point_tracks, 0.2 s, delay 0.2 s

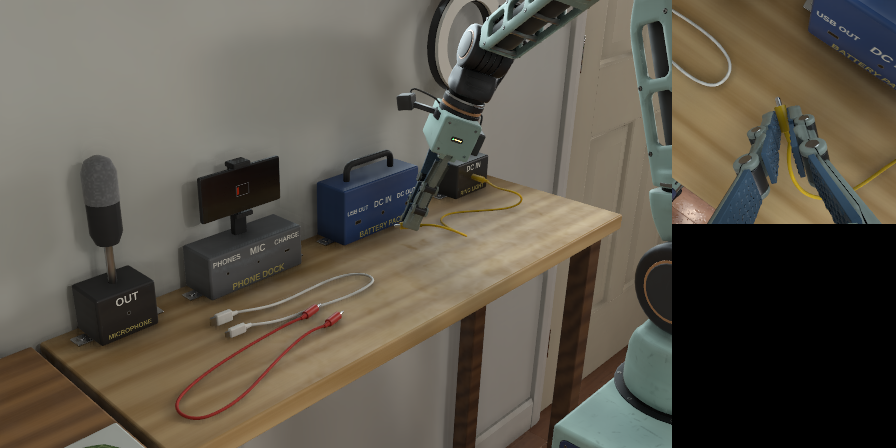R 125 -15 1280, -34 85 39, -5 -44 90, 11. Base. Camera 575, -1 -92 -40
0: (442.1, 147.3, 1.232)
1: (413.8, 217.8, 1.266)
2: (411.3, 209.7, 1.293)
base: (0.000, 0.000, 0.000)

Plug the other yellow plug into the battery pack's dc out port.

0: (453.8, 145.5, 1.257)
1: (424.8, 208.8, 1.313)
2: (429.3, 204.6, 1.329)
